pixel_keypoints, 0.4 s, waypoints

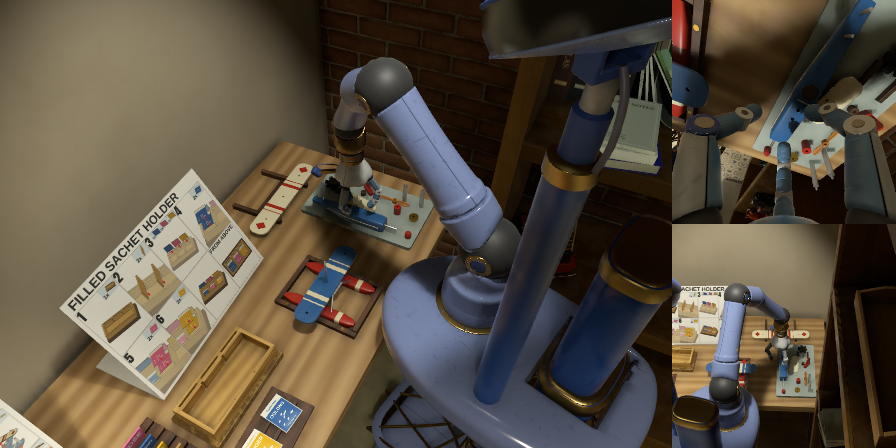R 53 -51 1370, 10 70 71, 52 -64 56, 54, tips 0 -36 146, 30 17 145, -30 17 146. Base. Camera 1075, -5 -67 -74

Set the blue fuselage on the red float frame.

R522414521516480520529451524t500498501i505502501m496502501 B500500500
